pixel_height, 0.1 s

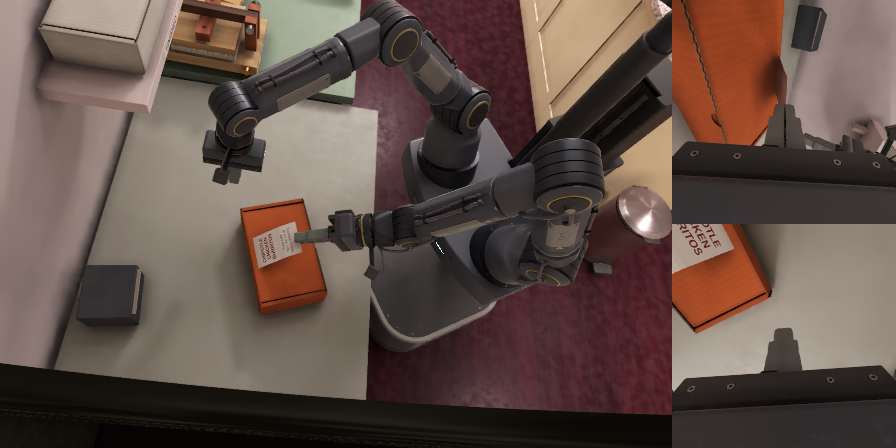R -77 876 491, -4 100 -1, -100 -4 9, 0. L 68 901 373, -92 39 -1, -39 -92 -10, 0. Base. Camera 1027, 14 90 41, 99 -15 0

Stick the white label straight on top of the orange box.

R233176151500500500501 L304239109500500500499
